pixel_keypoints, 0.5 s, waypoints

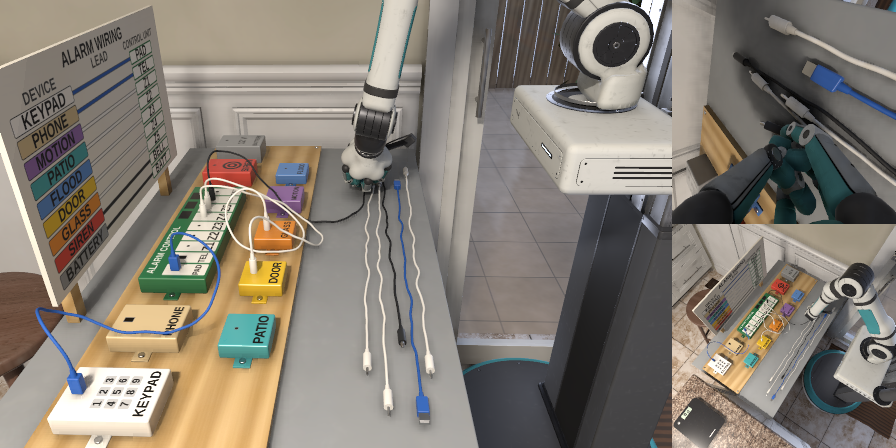R 60 -99 1236, -5 38 92, -52 78 -35, 16, tips 0 32 89, 6 -2 146, -4 -9 126, -1 6 145, 18 4 104. Base. Camera 1377, -1 -87 -49

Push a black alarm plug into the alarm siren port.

R530395501530425502520446500t500496511i496500496m492492486r496492496l503502490
